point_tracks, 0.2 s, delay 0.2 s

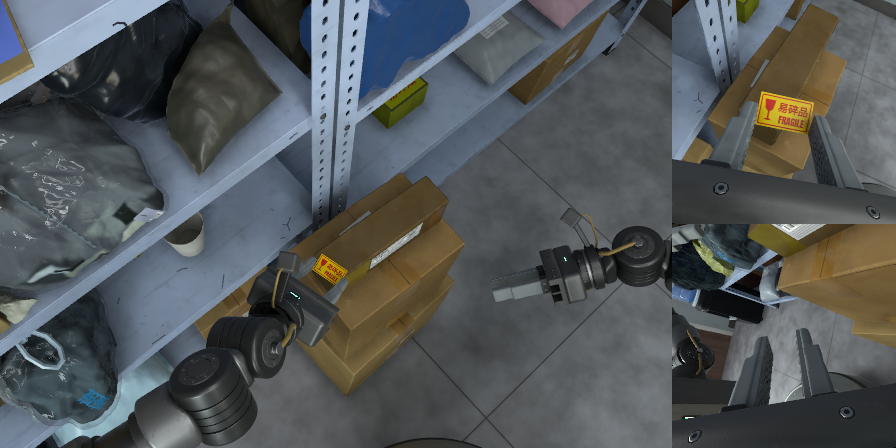R 261 104 1030, -93 26 26, 16 -36 92, 22. L -17 76 947, 43 -34 84, 82 54 -20, 46. Camera 1646, 3 -38 -92
0: (576.8, 269.9, 0.999)
1: (500.2, 294.2, 1.011)
2: (498.3, 282.3, 1.050)
10: (282.5, 312.4, 0.846)
11: (341.6, 287.7, 0.940)
12: (305.0, 262.8, 0.953)

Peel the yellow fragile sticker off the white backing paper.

0: (561.7, 244.2, 0.906)
1: (478.1, 272.6, 0.937)
2: (484.4, 269.2, 0.975)
10: (316.5, 299.4, 0.850)
11: (392.4, 292.4, 0.915)
12: (369.8, 257.3, 0.935)
